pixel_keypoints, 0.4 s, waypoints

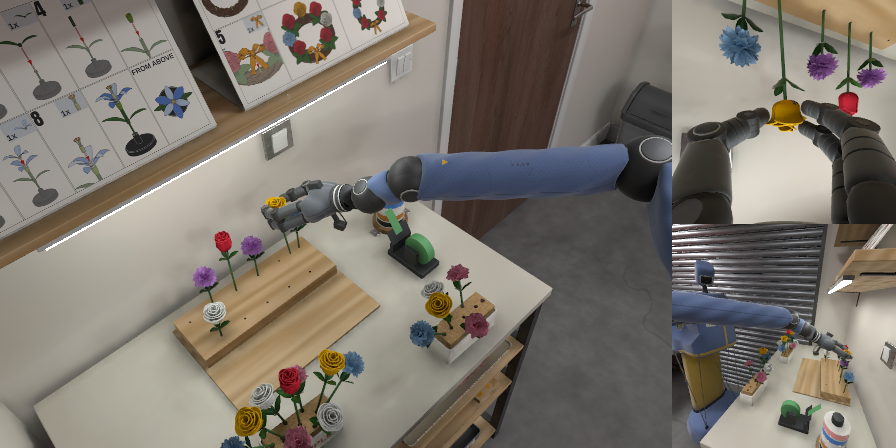R -133 -43 1323, -77 6 64, -47 62 -63, 39, tips 0 -31 176, 15 31 178, -15 31 178. Base. Camera 1156, -6 -69 -72

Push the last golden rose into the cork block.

R544441452500443444492461447t500511497i500491498m500491498 B500500500
